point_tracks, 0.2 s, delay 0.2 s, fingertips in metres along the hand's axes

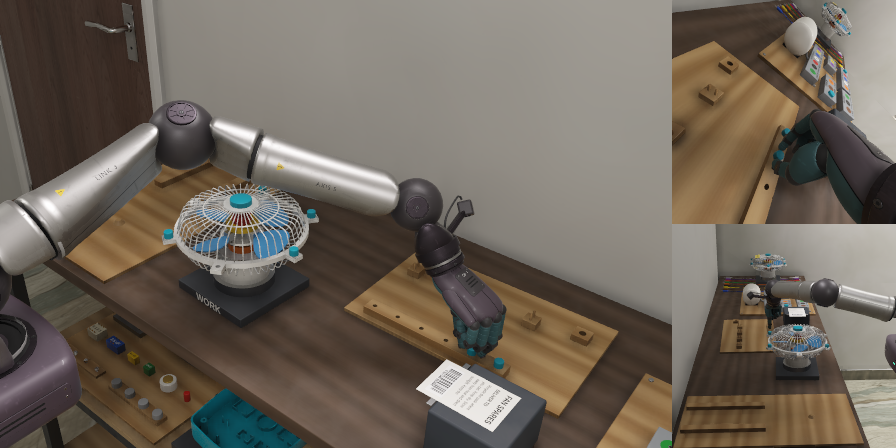R 206 183 1090, -3 85 52, 77 35 -53, 6, tips 15 32 125, 16 62 126, 6 44 74, -10 40 66, -21 39 59. Base. Camera 751, 3 -86 -52
0: (482.4, 279.4, 1.027)
1: (464.4, 340.4, 1.096)
2: (479.4, 347.9, 1.083)
3 thumb: (0.015, 0.032, 0.125)
4 index: (0.016, 0.062, 0.126)
5 middle: (0.006, 0.044, 0.074)
6 ring: (-0.010, 0.040, 0.066)
7 little: (-0.021, 0.039, 0.059)
base: (0.000, 0.000, 0.000)

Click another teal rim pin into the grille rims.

0: (482.3, 279.6, 1.028)
1: (465.9, 341.4, 1.095)
2: (477.5, 347.2, 1.085)
3 thumb: (0.016, 0.039, 0.123)
4 index: (0.017, 0.055, 0.124)
5 middle: (0.006, 0.044, 0.073)
7 little: (-0.021, 0.039, 0.060)
